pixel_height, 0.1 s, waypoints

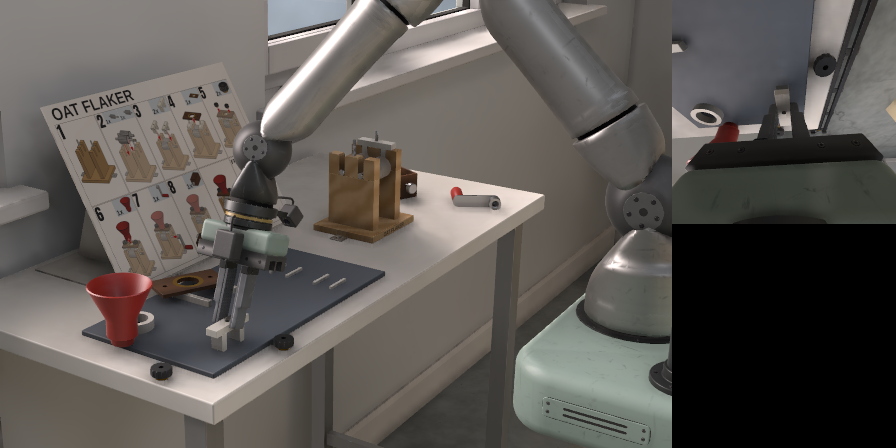R -134 600 1342, -19 94 -29, 84 0 -54, 17. Camera 647, 0 33 94, 100 -1 0

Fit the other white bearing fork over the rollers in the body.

R237289077500500500496
